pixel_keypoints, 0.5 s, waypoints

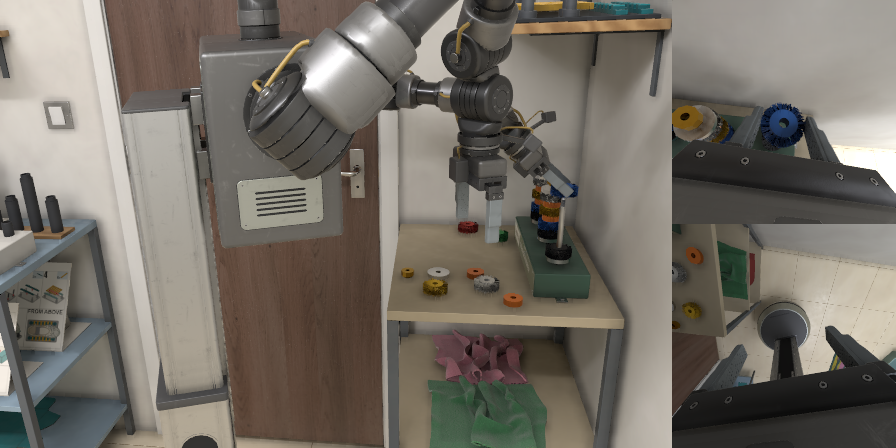R 234 -2 1039, 4 94 35, 20 34 -92, 110. L 505 -84 1374, 75 66 6, -24 35 -90, 57. Base. Camera 670, -4 -94 -35

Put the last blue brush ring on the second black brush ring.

R641392500 L686425515726486518723470511 B500500500
